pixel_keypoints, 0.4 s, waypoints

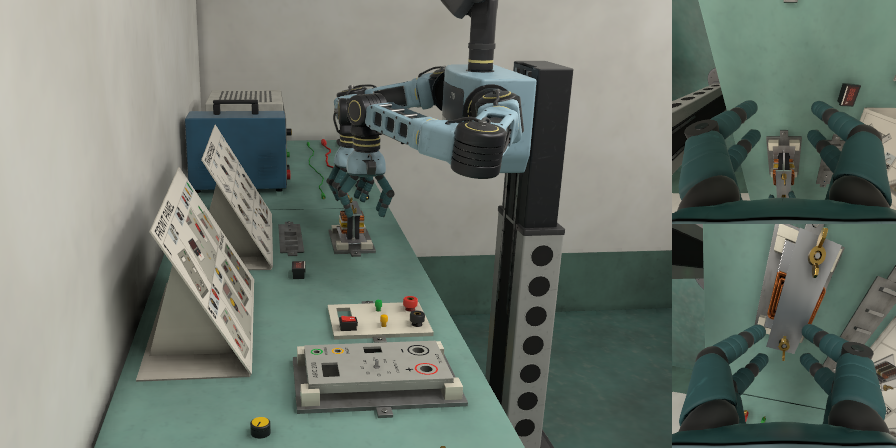R 37 -72 1902, -1 95 31, -92 11 -38, 37, tips 19 -27 131, 19 26 131, -19 27 131, -19 -26 131. L 64 -34 1626, -1 95 31, -100 2 -9, 55, tips 19 36 131, 19 -35 131, -19 -35 131, -19 36 131. Base. Camera 635, 1 -95 -31

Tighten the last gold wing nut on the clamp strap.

R514390500515451510511462490t500500500i500500500m500500500r500499500 L529397500509476500545475500t500500500i500500500m500500500r500501500 B500499500
